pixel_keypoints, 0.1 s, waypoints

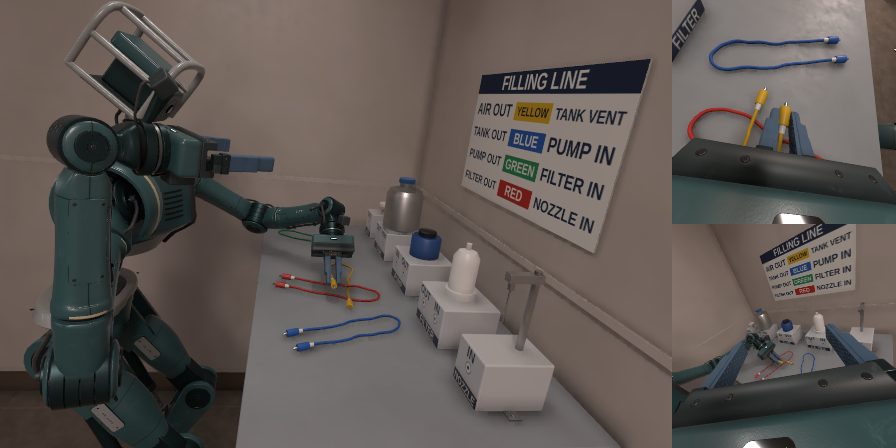R -140 -105 615, 70 -7 71, 68 35 -64, 110. L -6 144 1058, 3 88 -47, -99 -5 -15, 14. Base. Camera 495, 10 -95 -29

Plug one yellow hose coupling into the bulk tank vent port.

R326387500 L495502526500562530507561532 B500500500
